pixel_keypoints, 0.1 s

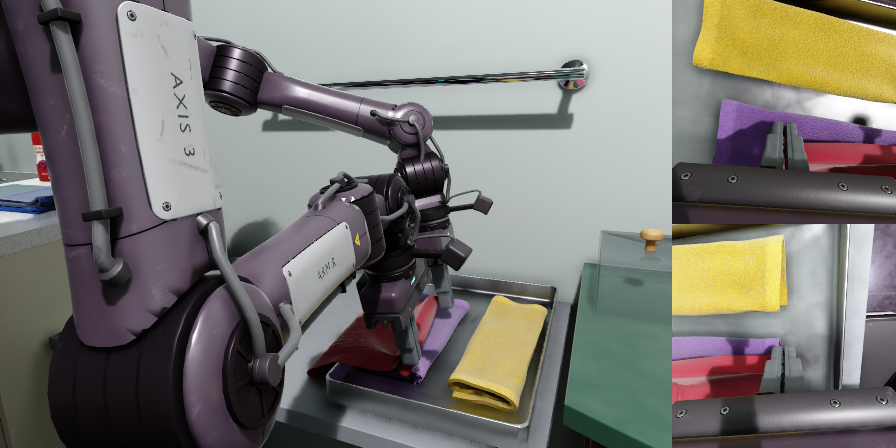R 97 167 646, 24 91 33, -41 41 -82, 2. L 179 124 813, 22 97 11, -38 19 -90, 2. Base. Camera 1104, -4 -97 -25

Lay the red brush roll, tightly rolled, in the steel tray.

R557569497578682500573700495 L595505498609616495611608501 B500500500
